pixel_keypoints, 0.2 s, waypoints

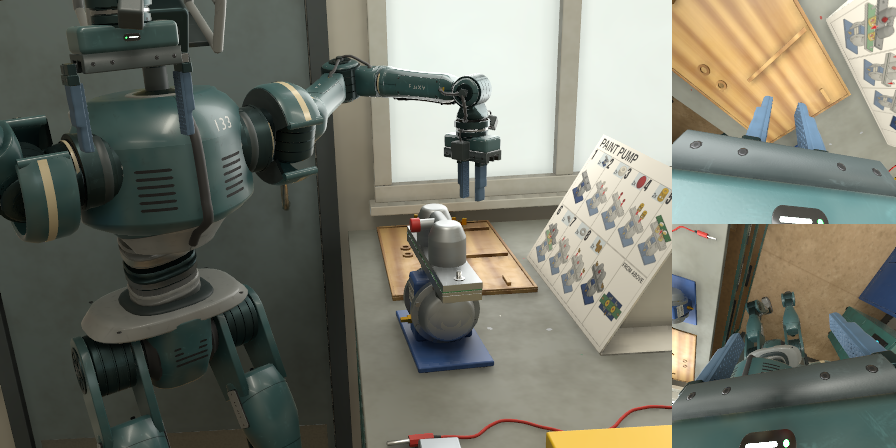R -228 -106 789, 6 95 31, -80 23 -56, 110. L 278 -63 1400, 6 95 30, 62 20 -76, 30. Base. Camera 558, -6 -95 -31

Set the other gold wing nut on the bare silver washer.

R287201500 L630375550641458556619457542 B500500500
